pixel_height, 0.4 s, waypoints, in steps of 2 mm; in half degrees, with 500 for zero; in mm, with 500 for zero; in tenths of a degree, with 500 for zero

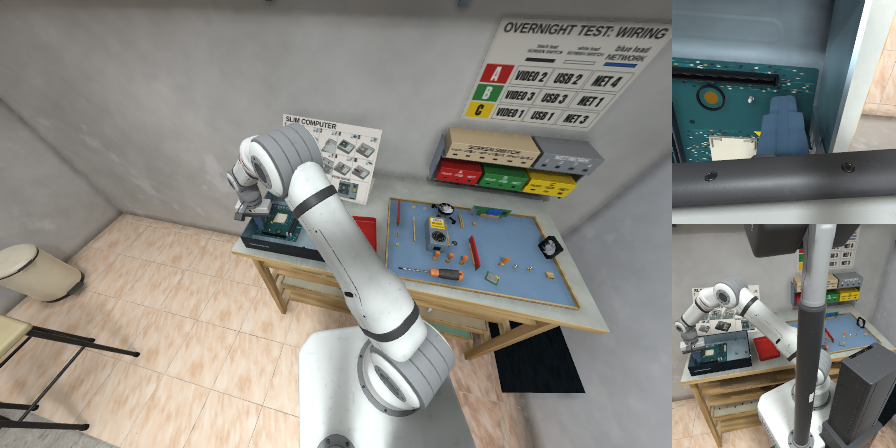R -280 652 542, 1 100 0, -100 1 5, 0. Base. Camera 1536, 0 76 64, 100 0 0

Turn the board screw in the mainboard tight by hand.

R261226439499442500500 B500500500
